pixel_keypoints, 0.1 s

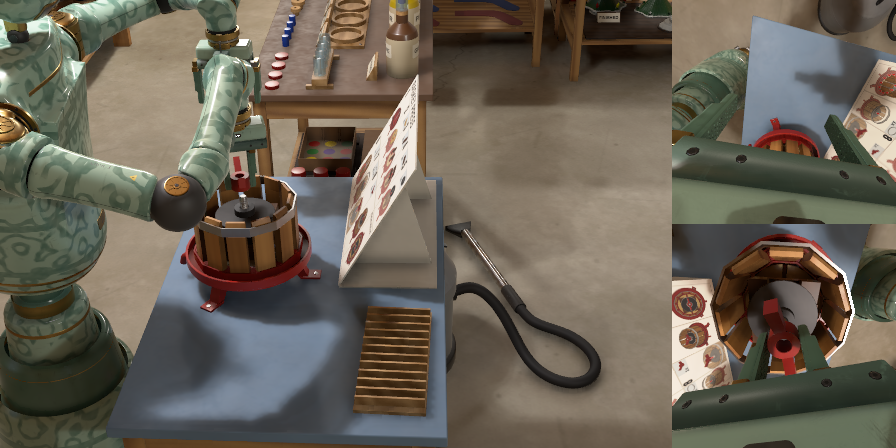R -181 -81 1826, 4 85 53, -98 14 -14, 35. L -226 -271 2056, 4 85 53, 100 1 -9, 110. Base. Camera 1915, -4 -84 -53

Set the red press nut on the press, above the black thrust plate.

R399353502416435502393440503 L388230500 B500500500
